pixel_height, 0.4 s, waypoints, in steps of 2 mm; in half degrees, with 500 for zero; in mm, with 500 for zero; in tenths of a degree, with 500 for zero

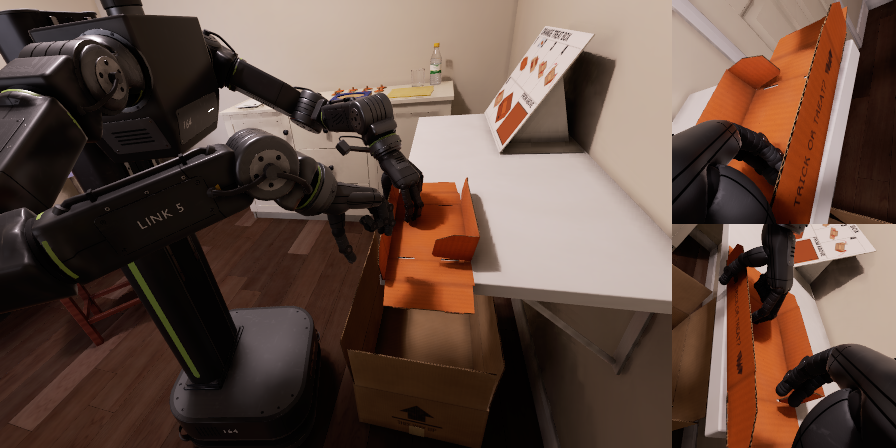R 12 272 386, 25 97 -7, 75 -15 64, 57, tips 12 4 105, 20 74 105, 5 74 105, -9 34 55, -18 32 50. L 88 335 573, -1 100 2, -52 -2 85, 52, tips 13 -7 105, 19 -71 105, 5 -72 105, -8 -34 56, -17 -33 50. Base. Camera 1169, -7 52 85, 99 13 0

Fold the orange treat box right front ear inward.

R359276422495495499500t500500500i500500500m500500500r500500501l501500500 L399214411503500503509t499501499i501499500m499484501r500500499l500500500 B500500500
